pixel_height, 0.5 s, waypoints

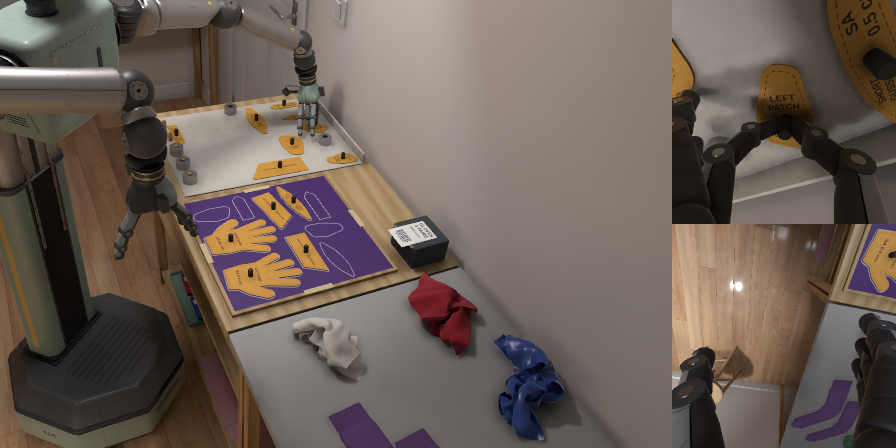R -275 857 964, -1 100 0, 75 0 66, 126, tips 0 -75 145, 23 74 147, 0 74 147, -23 74 147. L 33 1167 1977, 20 97 -11, 28 5 96, 8, tips 0 15 145, 23 -80 144, 0 -11 147, -23 -85 142. Base. Camera 1197, 6 63 77, 100 -10 0

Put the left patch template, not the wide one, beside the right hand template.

R154237339 L313114063500500500492t500486494i500503501m500520490r500504502 B500500500
